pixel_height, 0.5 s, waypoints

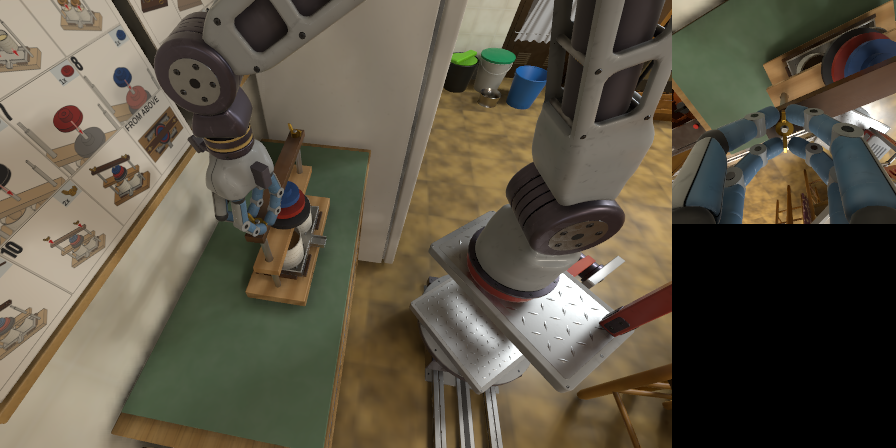R -135 397 321, 0 100 0, 54 0 84, 4, tips 17 -11 146, 18 9 147, -18 12 147, -18 -8 146. Base. Camera 688, 0 79 61, 100 0 0

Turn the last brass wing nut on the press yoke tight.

R255217291500500500520t501491501i500511500m500509500r500486500 B500500500
